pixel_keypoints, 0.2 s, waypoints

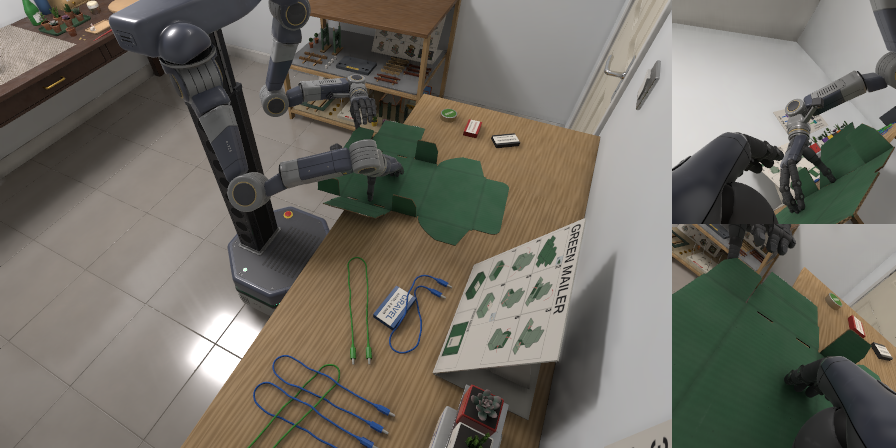R 129 -117 1166, 7 61 79, 51 -70 50, 96, tips 15 -12 122, 21 106 124, 4 107 126, -13 107 122, -28 104 102. L 79 -311 1286, 10 98 -16, 0 16 99, 96, tips 16 14 122, 21 -106 124, 4 -106 125, -13 -107 122, -28 -104 102. Base. Camera 848, -5 -63 -77

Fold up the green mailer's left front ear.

R544398510533461509550428507t501504501i500500500m498496501r500500500l500500500 L521296477524358480526337478t500498501i500500500m500500500r500500500 B500500500
